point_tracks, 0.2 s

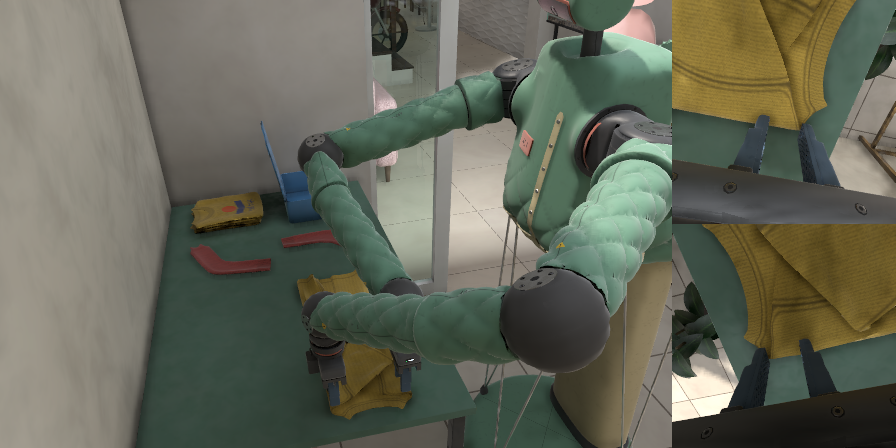R 141 328 1171, 7 86 51, -18 -49 85, 33. L -7 352 1153, 7 86 50, 19 48 -86, 31. Base. Camera 923, -7 -86 -50
0: (400.8, 334.7, 1.111)
1: (405.2, 386.8, 1.149)
2: (398.1, 368.8, 1.194)
10: (327.3, 348.3, 1.093)
11: (334.1, 400.8, 1.131)
12: (329.6, 382.5, 1.175)
base: (0.000, 0.000, 0.000)

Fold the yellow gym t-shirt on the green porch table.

0: (401.4, 338.6, 1.118)
1: (405.6, 390.3, 1.156)
2: (398.5, 372.2, 1.201)
10: (328.7, 352.8, 1.098)
11: (335.5, 405.0, 1.136)
12: (330.7, 385.4, 1.182)
